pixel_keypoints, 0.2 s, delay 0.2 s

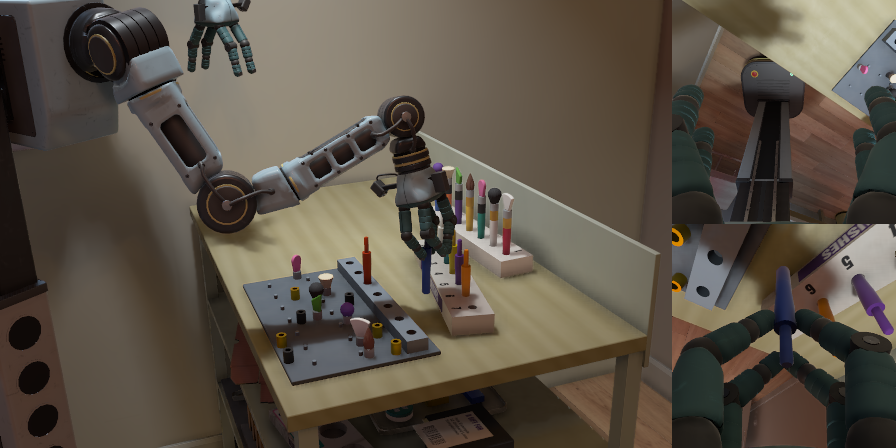R 161 39 1247, 27 95 16, 61 -30 74, 11, tips 19 -13 131, 19 14 132, -19 6 130, -19 -6 130. L -228 -313 1510, 4 94 35, 78 18 -60, 112, tips 19 66 131, 19 -66 131, -19 -66 131, -19 66 131. Base. Camera 610, -5 -94 -35

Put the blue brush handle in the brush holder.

R625439472640550475647544468t500508497i500487495m500492496r500508496 L379170500408267500363261500 B500500500
